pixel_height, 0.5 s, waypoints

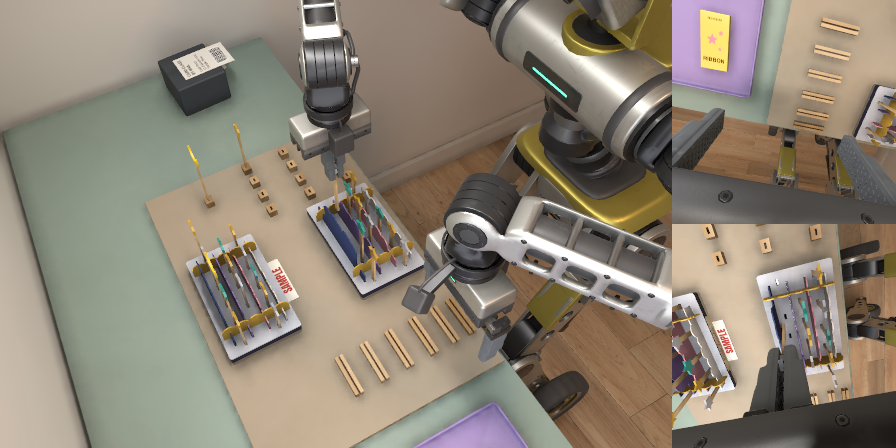R -44 729 648, 0 100 0, 88 0 47, 3. L 116 699 374, 0 100 0, -46 0 89, 110. Base. Camera 920, -4 80 60, 100 6 0

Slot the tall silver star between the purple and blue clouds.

R336191138500500500497 L458312221 B500500500
